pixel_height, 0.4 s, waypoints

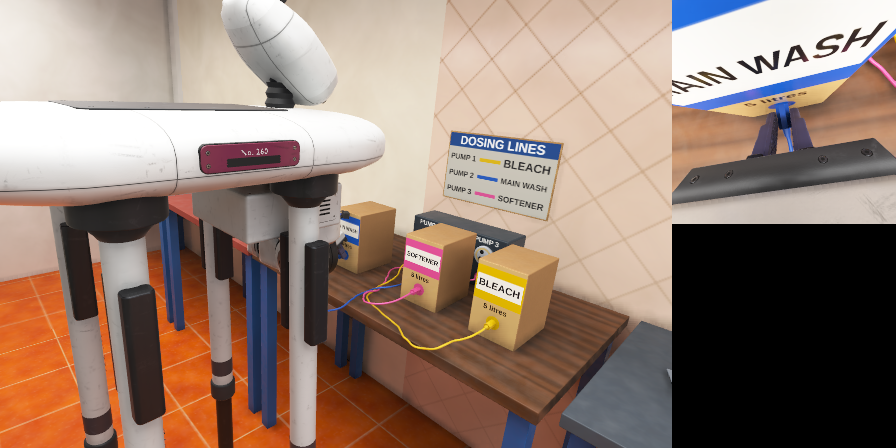R 43 560 1420, 41 83 38, 67 1 -75, 19. Base. Camera 624, 1 30 95, 100 -5 0

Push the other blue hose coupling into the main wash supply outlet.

R339252067500500500516
